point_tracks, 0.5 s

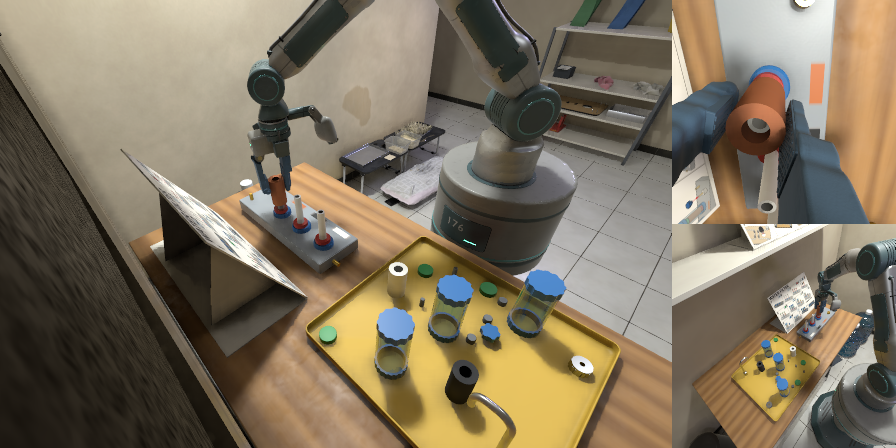R -132 -100 831, 4 77 64, 91 -30 29, 37. Base. Camera 569, -4 -77 -64
0: (275.6, 139.5, 0.754)
1: (272.3, 186.5, 0.822)
2: (293.8, 180.6, 0.839)
base: (0.000, 0.000, 0.000)

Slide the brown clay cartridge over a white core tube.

0: (277.1, 146.3, 0.765)
1: (280.5, 190.1, 0.839)
2: (288.0, 188.1, 0.845)
